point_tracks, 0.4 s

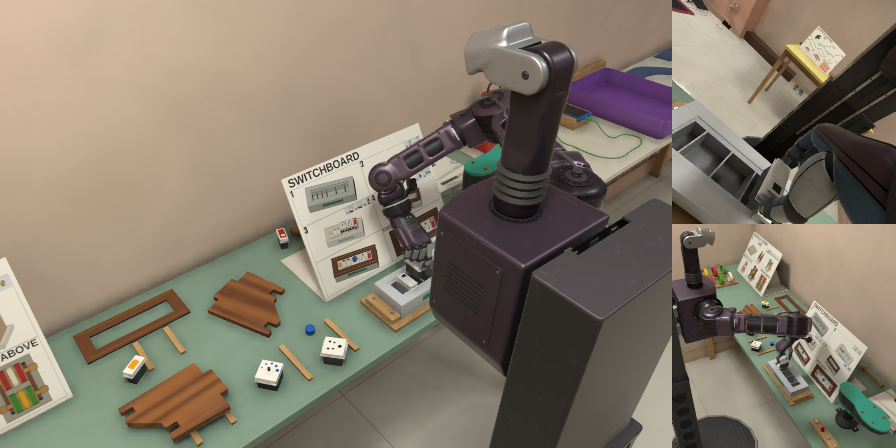R 177 81 1254, 3 80 60, 61 46 -65, 26, tips 13 12 104, 12 64 105, 5 37 53, -9 35 47, -18 35 43. Base. Camera 1713, -2 -80 -60
0: (418.0, 215.7, 1.182)
1: (407.5, 254.3, 1.269)
2: (422.1, 264.8, 1.239)
3: (0.013, 0.012, 0.104)
4: (0.012, 0.064, 0.105)
5: (0.005, 0.037, 0.053)
6: (-0.009, 0.035, 0.047)
7: (-0.018, 0.035, 0.043)
base: (0.000, 0.000, 0.000)

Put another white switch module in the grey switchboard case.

0: (418.0, 221.8, 1.191)
1: (409.7, 261.1, 1.273)
2: (419.5, 268.2, 1.253)
3: (0.013, 0.025, 0.103)
4: (0.014, 0.051, 0.103)
5: (0.005, 0.038, 0.053)
6: (-0.009, 0.036, 0.047)
